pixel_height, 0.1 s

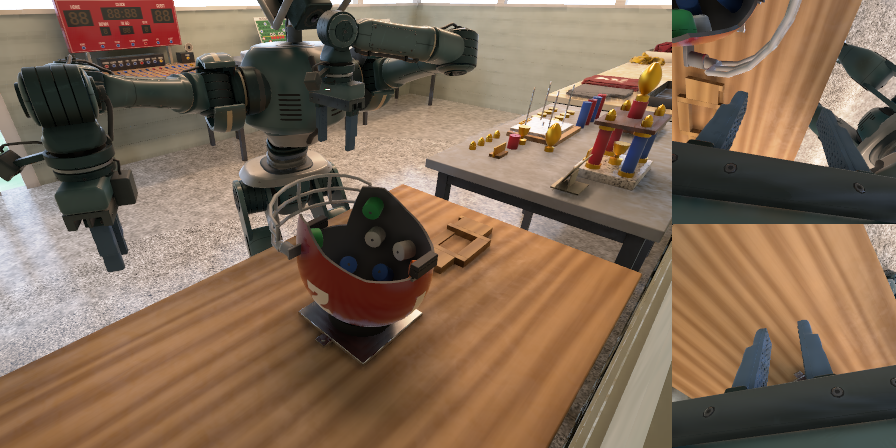R -299 300 424, -1 100 0, -33 -1 94, 28. L -1 259 783, -1 100 2, -72 -2 69, 70. Base. Camera 556, 0 51 86, 100 0 0

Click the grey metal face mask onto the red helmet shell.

R115253257 L351129306501500499500 B500500500
